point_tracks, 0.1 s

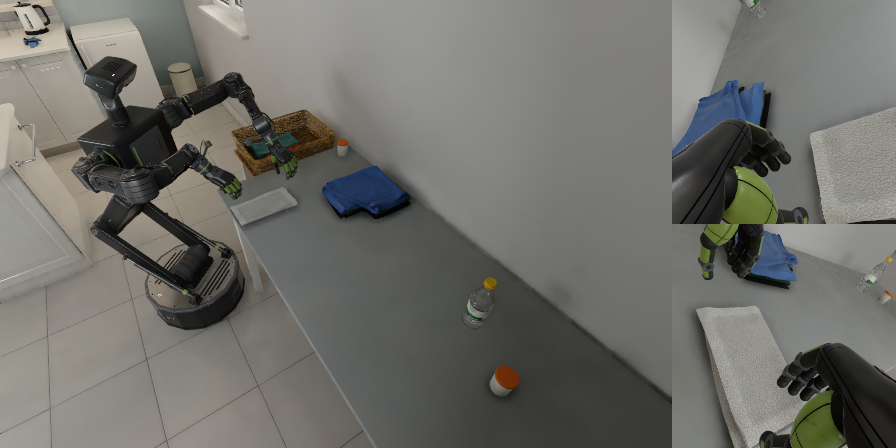R -433 -134 1435, 10 64 76, 96 13 -23, 48, tips 15 15 124, 21 78 125, 4 78 125, -12 78 122, -28 80 109. L -231 -219 1518, 2 72 70, -79 -42 45, 47, tips 15 -15 125, 21 -78 125, 4 -78 125, -12 -78 121, -28 -80 109. Base. Camera 1811, -2 -71 -70
0: (220.6, 168.7, 1.343)
1: (223.5, 189.7, 1.443)
2: (238.1, 191.6, 1.427)
3: (0.015, 0.015, 0.124)
4: (0.021, 0.078, 0.125)
5: (0.004, 0.078, 0.125)
6: (-0.012, 0.078, 0.122)
7: (-0.028, 0.080, 0.109)
10: (278.8, 149.3, 1.435)
11: (276.9, 170.3, 1.533)
12: (288.0, 175.7, 1.503)
13: (0.015, -0.015, 0.125)
14: (0.021, -0.078, 0.125)
15: (0.004, -0.078, 0.125)
16: (-0.012, -0.078, 0.121)
17: (-0.028, -0.080, 0.109)
base: (0.000, 0.000, 0.000)

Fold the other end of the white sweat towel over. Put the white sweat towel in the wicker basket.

0: (221.0, 170.0, 1.341)
1: (223.0, 191.8, 1.437)
2: (238.4, 192.3, 1.427)
10: (279.8, 150.4, 1.433)
11: (277.1, 171.9, 1.529)
12: (289.7, 176.2, 1.504)
14: (0.021, -0.077, 0.125)
15: (0.004, -0.079, 0.125)
17: (-0.028, -0.081, 0.109)
